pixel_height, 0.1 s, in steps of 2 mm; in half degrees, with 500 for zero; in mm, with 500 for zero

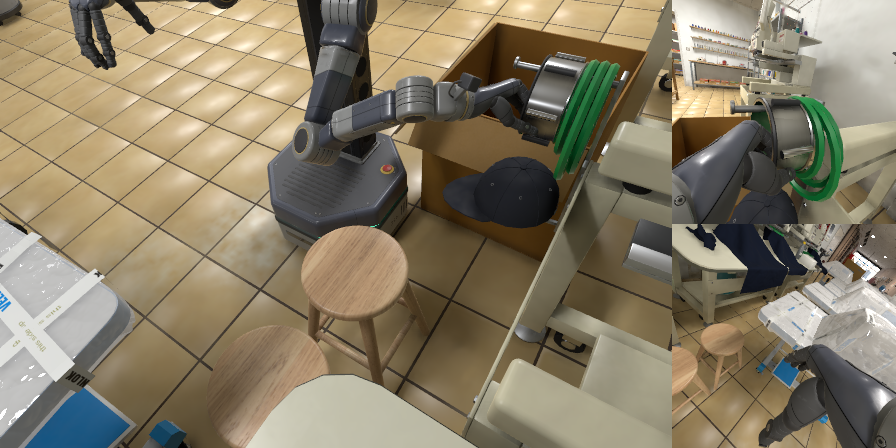R -423 334 727, 11 99 -7, -35 -2 -94, 96, tips 15 -12 123, 21 106 124, 4 106 125, -13 107 122, -28 104 102. L 298 539 630, 70 61 -36, -63 29 -73, 2, tips 16 -35 125, 22 -53 126, 4 -53 125, -13 -55 121, -27 -48 109. Camera 1309, -11 77 62, 99 14 0

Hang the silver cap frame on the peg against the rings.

R128043488500500500500 L535125384501500499498t497470486i497522490m500502499r500502499l500500500
